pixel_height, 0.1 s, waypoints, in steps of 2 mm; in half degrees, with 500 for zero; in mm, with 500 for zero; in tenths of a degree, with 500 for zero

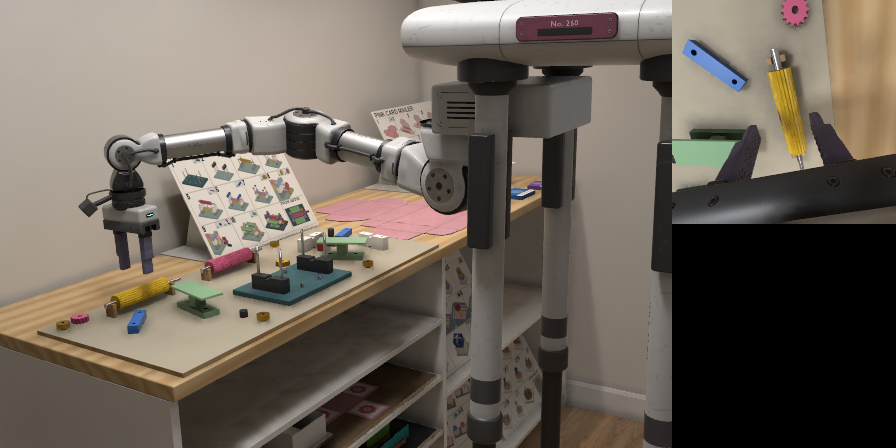R -413 425 1484, 1 100 0, -82 1 57, 56. Base. Camera 1381, -1 23 97, 100 4 0

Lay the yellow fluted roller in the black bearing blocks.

R133268474500500502500 B500500500
